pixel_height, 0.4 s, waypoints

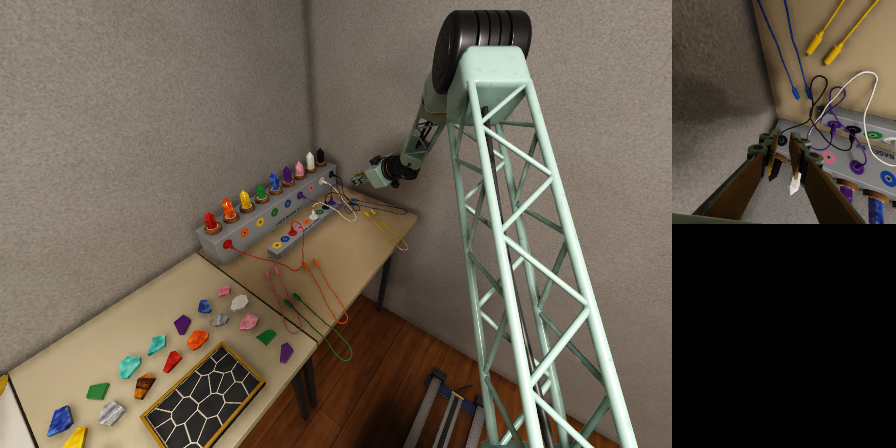R 94 628 1069, -45 57 68, -69 26 -68, 22. Base. Head -2 40. Camera 775, 0 64 77, 100 0 0

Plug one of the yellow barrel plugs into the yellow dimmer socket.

R362181147485539526499 B500500500
